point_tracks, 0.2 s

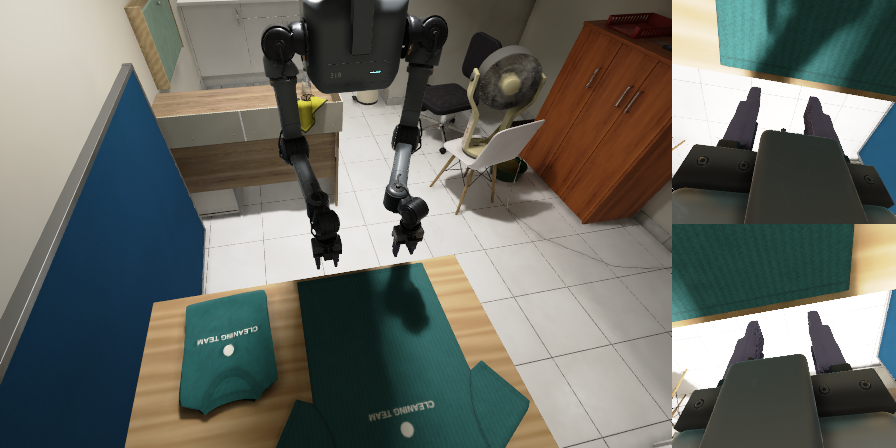R -32 136 1124, -1 67 74, -98 13 -14, 50. L 241 97 1162, -1 66 75, -98 13 -14, 49. Base. Camera 1838, 1 -67 -75
0: (325.5, 240.5, 1.035)
1: (335.6, 260.7, 1.128)
2: (315.8, 263.7, 1.119)
10: (408.0, 228.2, 1.072)
11: (392.8, 251.3, 1.157)
12: (411.0, 248.5, 1.167)
base: (0.000, 0.000, 0.000)

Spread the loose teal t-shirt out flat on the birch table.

0: (325.5, 244.1, 1.049)
1: (335.5, 263.8, 1.143)
2: (316.0, 266.8, 1.133)
10: (407.0, 231.9, 1.086)
11: (392.0, 254.5, 1.171)
12: (410.1, 251.7, 1.181)
